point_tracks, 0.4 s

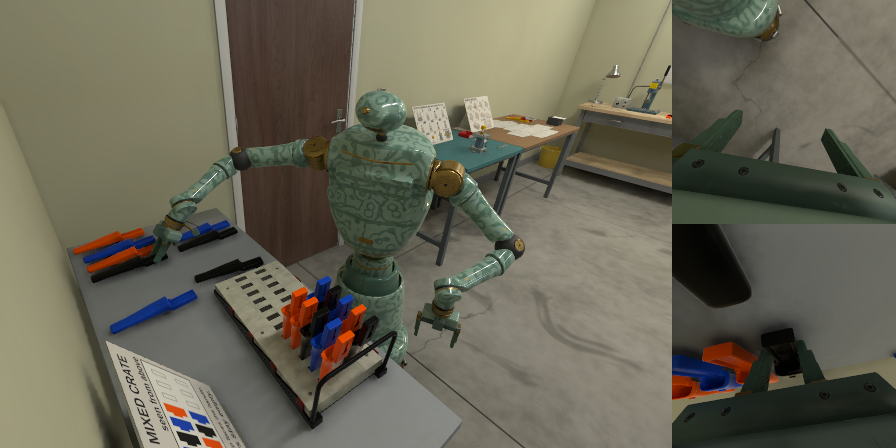R -641 114 1208, -50 87 6, 64 41 -65, 35. L 335 387 1156, -5 87 49, 92 24 -31, 110. Base. Camera 1515, 6 -87 -49
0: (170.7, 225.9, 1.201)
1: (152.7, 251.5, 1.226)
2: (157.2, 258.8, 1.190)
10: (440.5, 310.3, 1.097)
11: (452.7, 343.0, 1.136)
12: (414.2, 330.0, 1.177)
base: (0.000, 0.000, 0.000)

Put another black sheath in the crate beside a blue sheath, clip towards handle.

0: (168.4, 212.1, 1.162)
1: (153.4, 240.2, 1.191)
2: (155.6, 245.6, 1.158)
10: (440.5, 310.3, 1.097)
11: (452.8, 342.9, 1.136)
12: (414.2, 330.0, 1.177)
